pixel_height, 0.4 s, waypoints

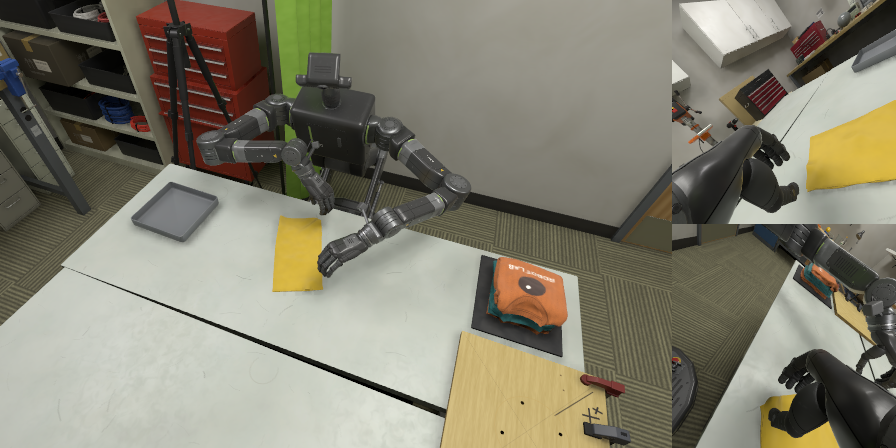R -32 951 980, -8 100 5, 86 9 -49, 36, tips 15 21 125, 21 72 125, 4 72 126, -13 73 122, -27 75 109. L 1 938 701, -38 91 -18, 82 42 38, 32, tips 15 -23 124, 21 -71 125, 4 -70 126, -12 -71 121, -28 -73 110. Base. Camera 1026, 2 73 68, 100 -2 0

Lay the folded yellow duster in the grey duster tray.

R317206074500506498500t500500500i500500500m500499500r500500500l500500500 L327264086503494499502t500502500i500498500m500498500r500498500l500498500
